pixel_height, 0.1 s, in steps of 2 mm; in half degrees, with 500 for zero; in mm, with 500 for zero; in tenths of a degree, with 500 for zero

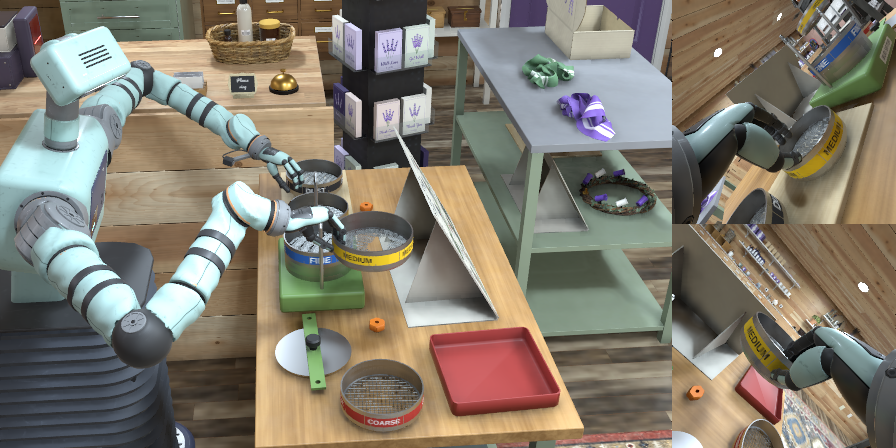R -12 819 1318, 48 87 10, 86 -49 17, 0, tips 13 33 104, 18 44 104, 3 45 105. L -119 981 1852, 42 86 -28, -71 51 48, 22, tips 13 -22 104, 18 -57 105, 3 -56 105. Base. Camera 1847, 0 51 86, 100 1 0

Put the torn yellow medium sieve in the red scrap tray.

R357259501501516499500t502514495i499493497m501494497 L291186433t500500500i500500500m500499500 B500500500
